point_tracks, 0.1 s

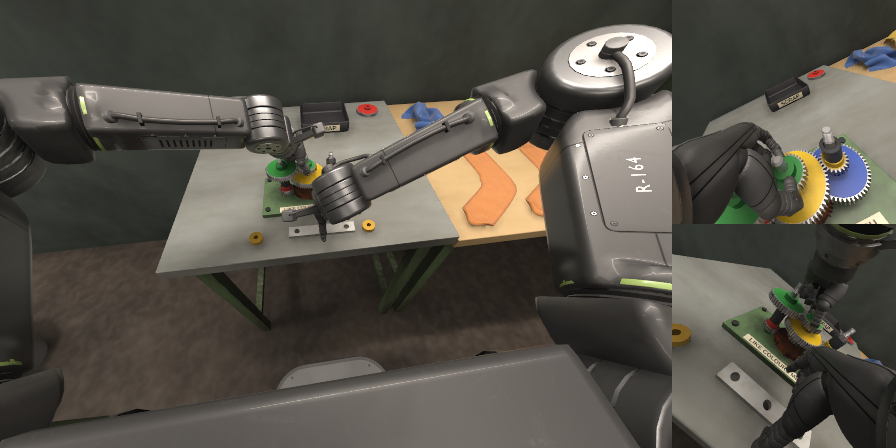R -36 -11 513, -8 61 79, -18 -79 59, 60, tips 13 -11 103, 13 88 104, 5 36 63, -8 34 56, -18 32 51. L -71 -142 548, 29 52 80, 21 79 -58, 12, tips 15 -21 90, 15 -55 91, 6 -37 53, -8 -34 48, -18 -34 44. Base. Camera 452, 0 -60 -80
0: (321.0, 178.2, 0.418)
1: (321.9, 232.6, 0.490)
2: (317.1, 205.3, 0.537)
3: (0.013, -0.011, 0.103)
4: (0.013, 0.088, 0.104)
5: (0.005, 0.036, 0.063)
6: (-0.008, 0.034, 0.056)
7: (-0.018, 0.032, 0.051)
10: (282.8, 121.5, 0.451)
11: (306.9, 169.2, 0.538)
12: (305.2, 160.8, 0.557)
13: (0.015, -0.021, 0.090)
14: (0.015, -0.055, 0.091)
15: (0.006, -0.037, 0.053)
16: (-0.008, -0.034, 0.048)
17: (-0.018, -0.034, 0.044)
base: (0.000, 0.000, 0.000)

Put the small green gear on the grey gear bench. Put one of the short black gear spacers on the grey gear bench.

0: (322.1, 170.3, 0.407)
1: (321.1, 224.4, 0.483)
2: (317.6, 201.9, 0.521)
3: (0.013, 0.001, 0.100)
4: (0.013, 0.078, 0.100)
7: (-0.017, 0.032, 0.051)
10: (281.9, 116.2, 0.444)
11: (306.0, 163.8, 0.535)
12: (305.0, 158.6, 0.546)
13: (0.015, -0.035, 0.084)
14: (0.017, -0.040, 0.083)
